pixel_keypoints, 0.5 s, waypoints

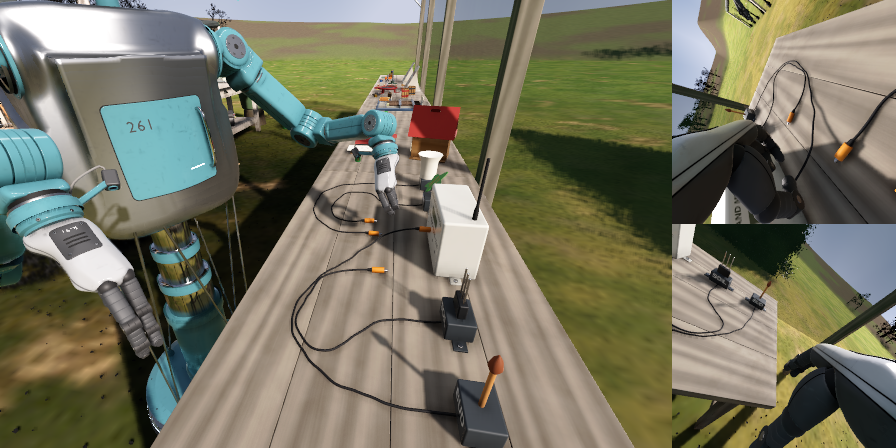R -267 122 396, 1 87 49, 80 29 -53, 96, tips 15 -12 123, 21 106 124, 4 106 125. L 151 -35 795, 39 80 45, 21 -56 80, 13, tips 18 -27 106, 18 -67 108, 6 -43 74. Base. Camera 450, -1 -87 -49

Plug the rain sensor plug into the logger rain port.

R255522500274611500315672500 L519434562536490542535496549t500500500i500500500m500500500 B500500500
